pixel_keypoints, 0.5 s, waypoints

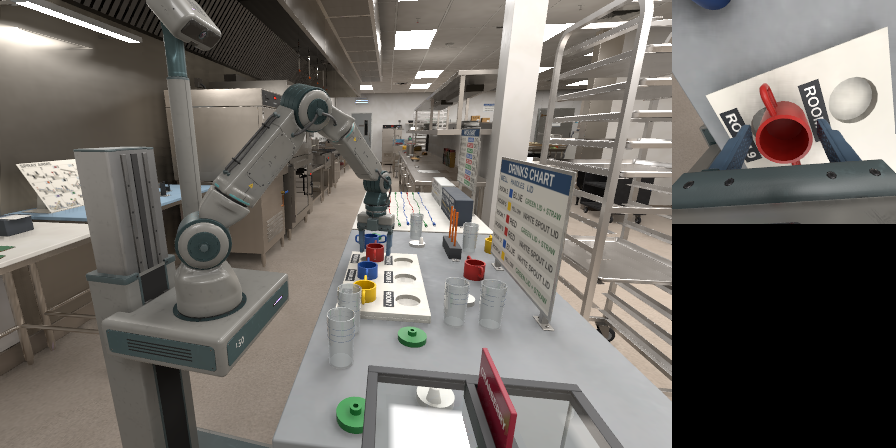R 127 85 1113, 0 97 26, 92 10 -38, 77. Base. Camera 422, 0 -97 -26

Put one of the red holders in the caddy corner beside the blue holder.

R539481498527533494548536502
